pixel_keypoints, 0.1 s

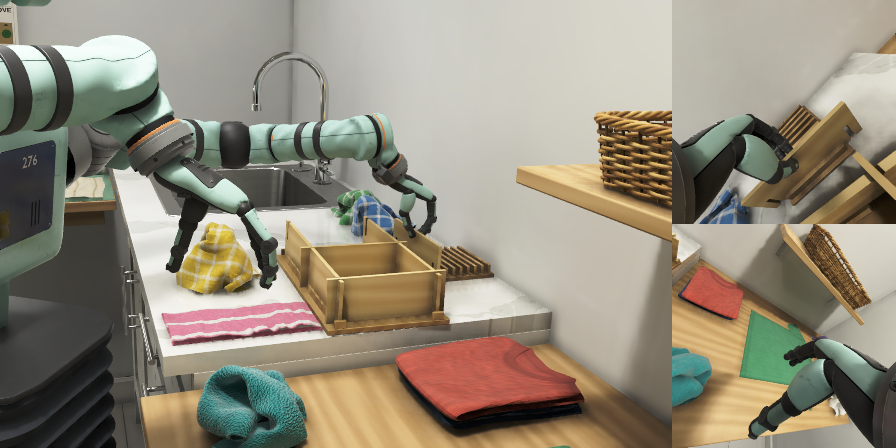R -114 44 720, -4 96 27, 97 10 -21, 81, tips 13 -10 103, 18 89 104, 3 90 105. L 147 16 1327, -3 96 27, -94 6 -33, 5, tips 13 -32 103, 18 -49 104, 3 -50 104. Base. Camera 443, 3 -96 -27

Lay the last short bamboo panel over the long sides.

R384386500338557500432573500 L582420501573516502583515500t501491497i500506498m500503499 B500500500
